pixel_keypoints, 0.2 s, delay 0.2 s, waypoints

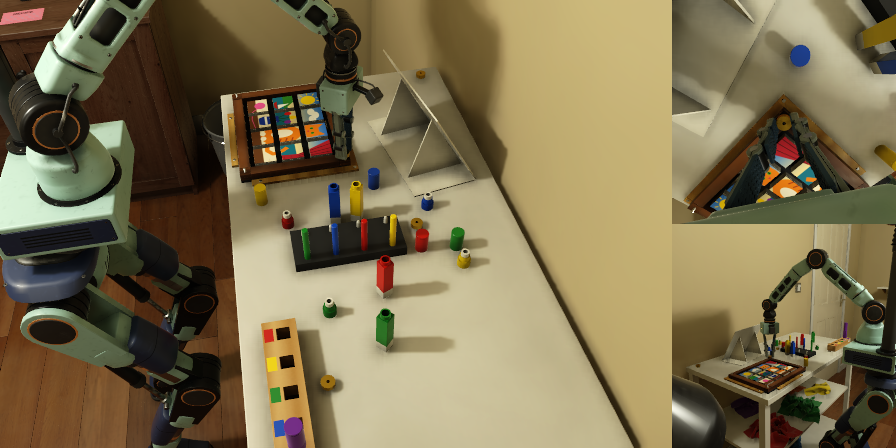R 18 -173 1358, 4 68 73, -37 69 -62, 22. Base. Camera 1730, -4 -68 -73

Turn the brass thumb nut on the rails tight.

R505316500513381492500384508 B500500500
